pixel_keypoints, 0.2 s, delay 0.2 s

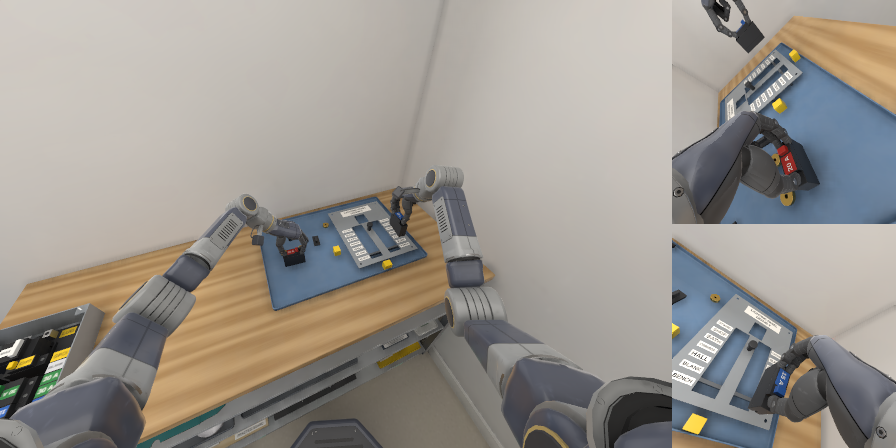R 218 -30 766, 1 73 68, -28 -66 70, 38, tips 15 19 125, 23 72 125, 6 72 125, -10 43 56, -22 42 51. L -149 94 784, 0 73 68, -95 21 -22, 42, tips 15 -17 125, 24 -74 126, 7 -74 126, -9 -40 66, -21 -39 59. Base. Head -3 43. Camera 673, 0 -73 -68

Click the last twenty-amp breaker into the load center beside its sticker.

R550447477549497491539487468t502524494i499488497m500489496r500500500l500499500 L451496485450536489461532484t505450479i496527491m499525490r500500497l500500497 B500500500
